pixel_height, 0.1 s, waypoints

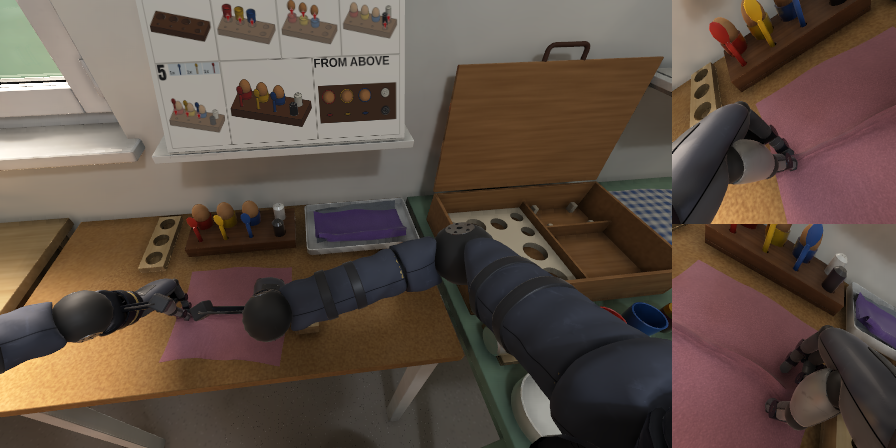R -159 601 311, -18 98 -1, -6 0 100, 20, tips 14 23 125, 15 72 125, 7 43 74, -10 40 66, -22 39 60. L -329 600 307, 19 98 -2, 6 -3 -100, 0, tips 16 -44 125, 17 -57 127, 6 -45 63, -10 -43 56, -22 -42 51. Base. Head -12 46. Camera 617, 0 72 70, 100 0 0

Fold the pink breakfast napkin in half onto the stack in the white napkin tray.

R263312013500500499483t502512499i500500500m500500499r500500499l501500499 L184313016501500500502t501474489i503527488m500500500r500500500l500500500 B500500501 E502500
